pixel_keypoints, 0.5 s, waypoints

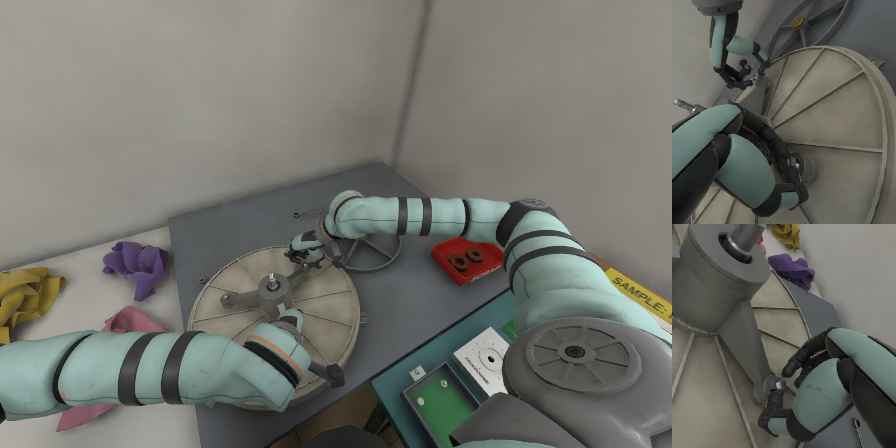R -73 97 617, -5 73 68, -96 -22 17, 11, tips 15 23 91, 15 56 91, 6 37 62. L -75 220 481, -4 73 68, 7 68 -73, 5, tips 15 -25 91, 16 -49 92, 6 -36 62. Base. Head -30 38. Camera 561, 4 -73 -68

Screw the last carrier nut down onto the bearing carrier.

R466505500475563499461556501t500500500i501500500m500500500 L455626506455681511464670494t501491495i501508495m500500497 B500500500 E499500
